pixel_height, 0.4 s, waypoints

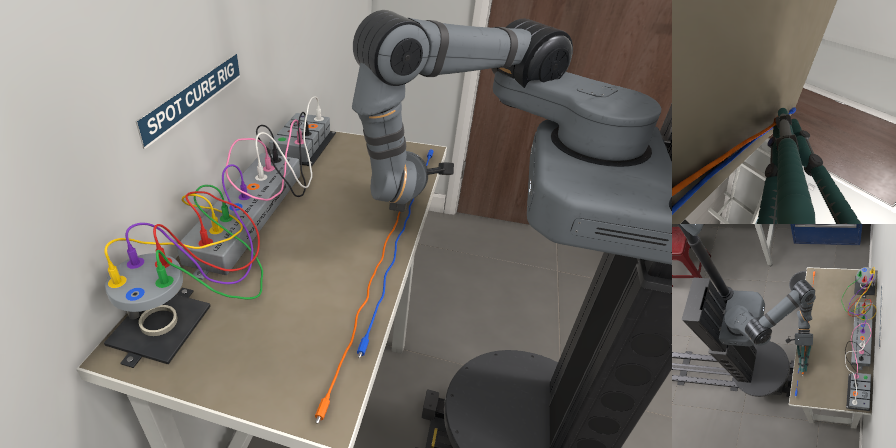R 169 606 995, 25 46 85, -76 -45 47, 15. Base. Camera 632, -1 61 80, 100 1 0

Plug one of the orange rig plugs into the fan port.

R409173021500498500515 B500500500
